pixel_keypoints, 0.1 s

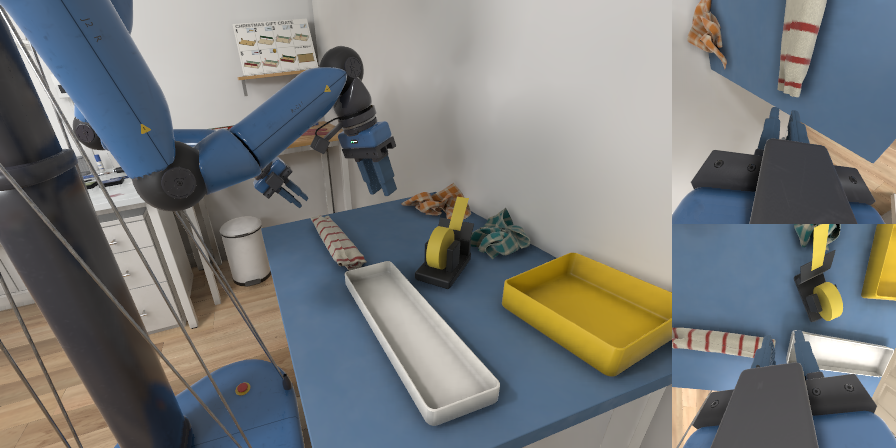R 90 -73 668, 36 82 43, 60 15 -79, 30. L -97 -67 924, 69 56 46, -67 73 11, 16. Base. Camera 397, -10 -90 -42

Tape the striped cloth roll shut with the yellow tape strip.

R533352501543437503560442500 L429421500 B500500500
